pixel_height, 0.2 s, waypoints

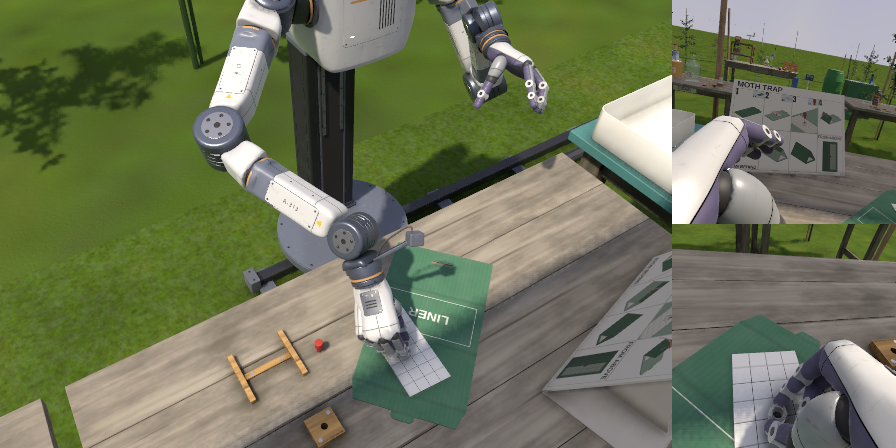R 116 903 534, 43 90 -2, -5 0 -100, 4, tips 16 33 124, 17 59 125, 6 44 70, -10 40 62, -21 40 56. L 332 677 940, -27 54 -79, -78 36 51, 96, tips 15 12 123, 21 -106 124, 4 -106 125, -13 -107 122, -28 -104 102. Base. Camera 923, -1 74 67, 100 1 0

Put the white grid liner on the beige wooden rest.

R403342022500499501496t500506499i500493498m500500497r500500497l500500499
